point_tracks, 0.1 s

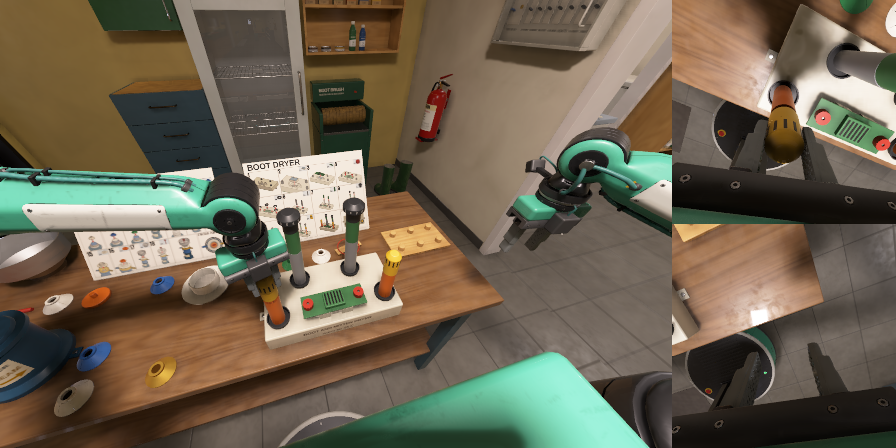R 403 46 493, 0 74 68, 100 -6 6, 50. L -144 126 463, 2 74 67, 87 -35 36, 35. Base. Head -15 42. Camera 616, 0 -74 -67
0: (554.1, 199.8, 0.411)
1: (502.9, 244.8, 0.490)
2: (533.2, 242.7, 0.495)
10: (249.3, 244.5, 0.383)
11: (278.0, 278.1, 0.473)
12: (252.0, 289.9, 0.453)
base: (0.000, 0.000, 0.000)
head: (-0.262, 0.733)

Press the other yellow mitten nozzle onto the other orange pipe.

0: (553.8, 199.8, 0.412)
1: (502.7, 244.9, 0.491)
2: (533.0, 242.7, 0.495)
10: (251.4, 249.3, 0.391)
11: (276.8, 282.5, 0.480)
12: (256.5, 291.9, 0.464)
